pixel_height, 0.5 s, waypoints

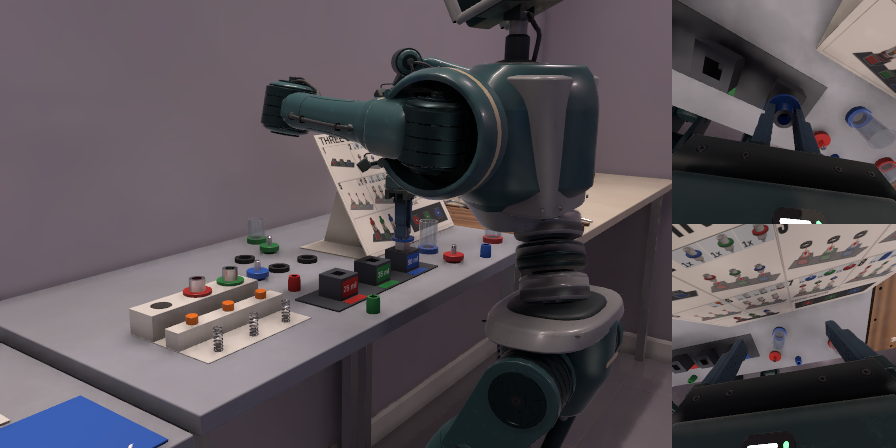R 161 189 1586, 0 100 0, 60 0 80, 110. L 139 320 1354, 0 100 0, 38 0 93, 25. Base. Camera 406, 0 22 98, 100 0 0

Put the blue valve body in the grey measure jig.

R403152217 L402235073500500500475 B500500500
